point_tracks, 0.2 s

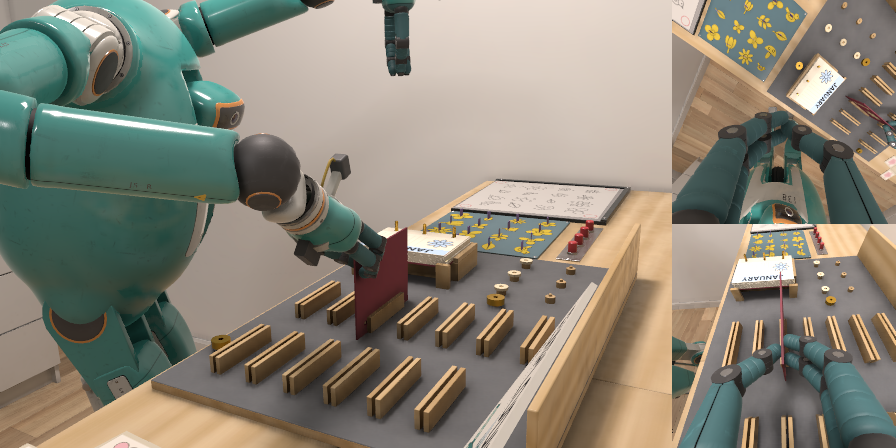R 30 46 820, 43 41 81, 86 11 -51, 0, tips 0 -10 146, 12 7 147, -12 7 148. L 107 -265 1105, 5 96 26, 3 26 -96, 0, tips 0 5 145, 12 -3 146, -12 -3 146. Base. Camera 375, -5 -96 -26
0: (315.9, 220.0, 0.723)
1: (352.3, 258.6, 0.825)
2: (366.4, 260.8, 0.815)
3: (0.000, -0.010, 0.146)
4: (0.012, 0.007, 0.147)
5: (-0.012, 0.007, 0.148)
10: (397.2, -11.0, 1.073)
11: (399.8, 65.0, 1.095)
12: (398.3, 64.6, 1.115)
13: (0.000, 0.005, 0.145)
14: (0.012, -0.003, 0.146)
15: (-0.012, -0.003, 0.146)
base: (0.000, 0.000, 0.000)

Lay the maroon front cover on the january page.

0: (315.9, 219.9, 0.723)
1: (352.3, 258.5, 0.825)
2: (366.4, 260.7, 0.815)
3: (0.000, 0.004, 0.139)
4: (0.012, -0.003, 0.142)
5: (-0.012, -0.004, 0.142)
10: (397.4, -10.8, 1.073)
11: (399.9, 65.1, 1.095)
12: (398.4, 64.7, 1.115)
13: (0.000, 0.004, 0.144)
14: (0.012, -0.002, 0.146)
15: (-0.012, -0.002, 0.146)
